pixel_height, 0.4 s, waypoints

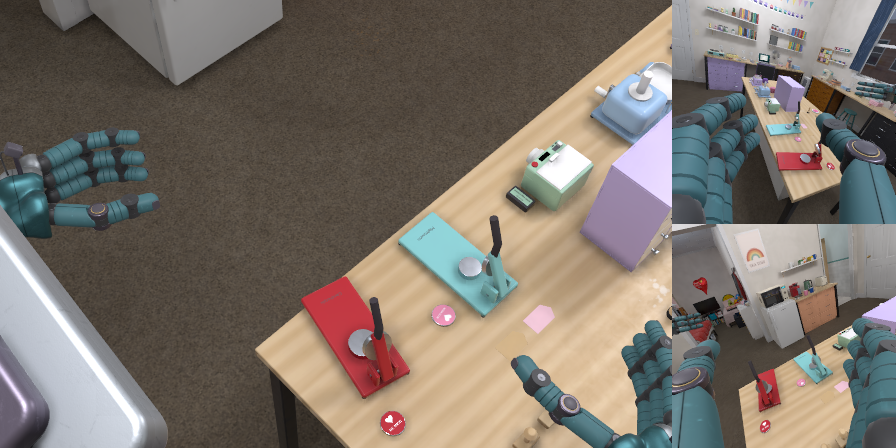R 409 1221 537, -33 7 94, 91 29 30, 202, tips 0 -119 232, 37 116 235, 0 116 235, -37 116 235. L -348 1222 875, 95 7 32, 33 -24 -92, 96, tips 0 69 243, 37 -72 241, 0 -56 243, -37 -55 243. Camera 1701, 1 84 54, 100 -1 0

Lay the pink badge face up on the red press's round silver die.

R588358481 L129179481500500500476t500484496i500508498m500511497r500527496
